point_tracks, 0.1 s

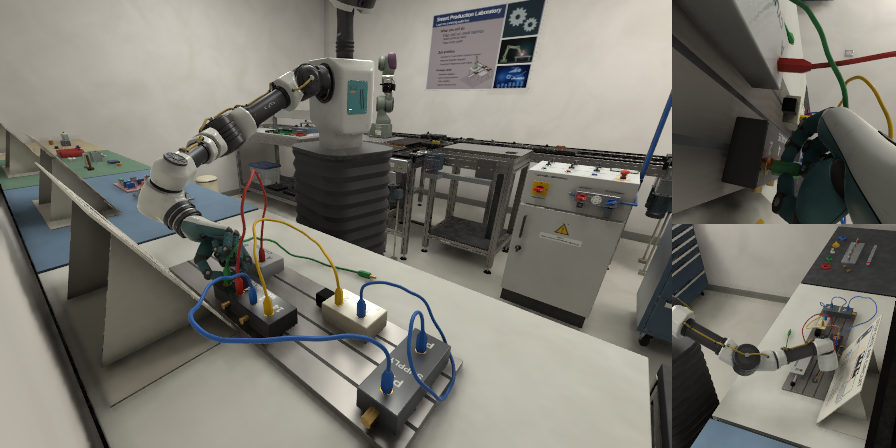R -207 108 590, 27 87 -42, 95 -17 26, 0, tips 15 37 106, 19 59 108, 7 43 67, -10 42 58, -21 40 53. Base. Camera 385, 0 -92 -38
0: (219.1, 224.9, 0.641)
1: (220.6, 280.9, 0.588)
2: (231.5, 278.6, 0.593)
3: (0.015, 0.037, 0.106)
4: (0.019, 0.059, 0.108)
5: (0.007, 0.043, 0.067)
6: (-0.010, 0.042, 0.058)
7: (-0.021, 0.040, 0.053)
base: (0.000, 0.000, 0.000)

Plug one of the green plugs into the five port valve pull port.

0: (220.0, 222.5, 0.643)
1: (216.7, 278.4, 0.585)
2: (235.1, 275.0, 0.594)
3: (0.018, 0.026, 0.108)
4: (0.017, 0.067, 0.107)
5: (0.007, 0.043, 0.070)
6: (-0.010, 0.041, 0.063)
7: (-0.021, 0.039, 0.059)
